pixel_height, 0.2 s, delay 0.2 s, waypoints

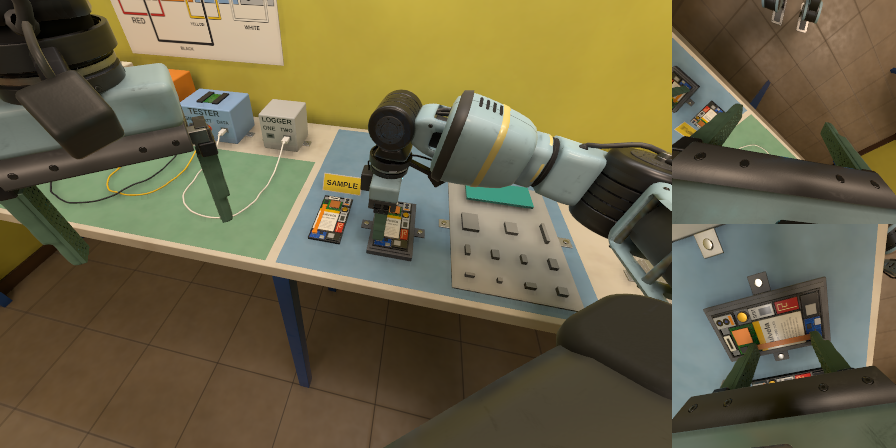R 90 420 433, 0 100 0, -24 0 -97, 71. L -162 191 189, 0 100 0, -91 0 -42, 110. Base. Camera 454, 0 71 71, 100 0 0

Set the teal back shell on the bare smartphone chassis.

R398206056500500500506 L153223263 B500500500
